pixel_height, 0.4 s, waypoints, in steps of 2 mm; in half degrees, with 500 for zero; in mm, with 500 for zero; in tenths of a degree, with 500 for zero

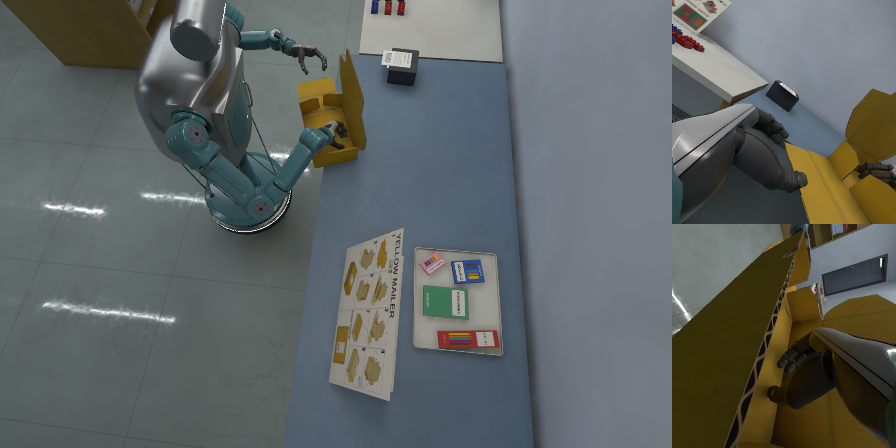R -11 1122 764, 51 86 2, 7 -7 100, 31, tips 14 25 124, 21 71 125, 4 71 125. L -121 1110 1112, 34 18 -92, -94 0 -34, 59, tips 15 -10 125, 21 -84 126, 4 -84 125. Base. Camera 1920, -3 93 35, 100 3 0

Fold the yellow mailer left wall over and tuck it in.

R345142396499511501503t501498500i500500500m500499500 L318067403500508500503t500502500i500498500m500498500 B500500500
